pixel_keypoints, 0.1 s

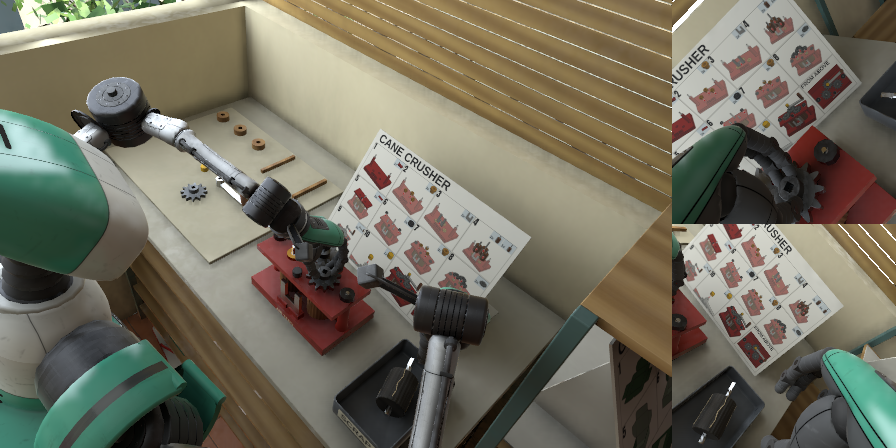R 140 172 697, -10 73 68, 52 -55 66, 44, tips 15 17 124, 23 76 126, 6 77 126, -10 40 66, -21 39 59. L -24 89 913, -7 73 68, -88 27 -38, 18, tips 17 -31 124, 24 -64 125, 6 -64 124, -10 -43 56, -21 -42 51. Base. Camera 846, 9 -72 -68

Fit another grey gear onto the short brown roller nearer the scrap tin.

R616596500585698498602649502t500499500m500500500r500500500l500500500 L491500502481570504492565498t502482494i498511496m500506498r500500500l500500501 B500500500
